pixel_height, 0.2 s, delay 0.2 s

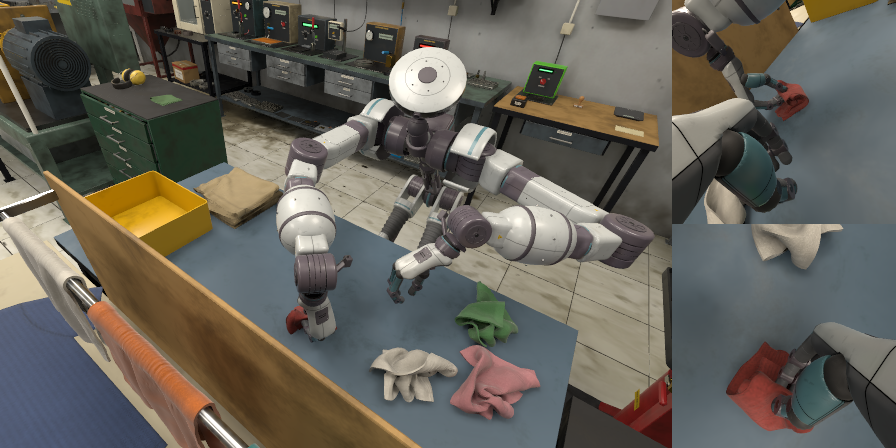R -31 782 599, -34 72 60, 36 69 -63, 6, tips 23 45 153, 31 72 154, 6 71 154. L 229 720 645, 0 100 1, 95 0 31, 20, tips 21 -38 153, 30 -78 154, 6 -79 154. Base. Camera 825, 3 61 79, 100 -5 0

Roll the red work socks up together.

R310317040492498495494t500516495i498489497m499495499 L405291105500500500501t500500500i500500500m500501500 B500500500
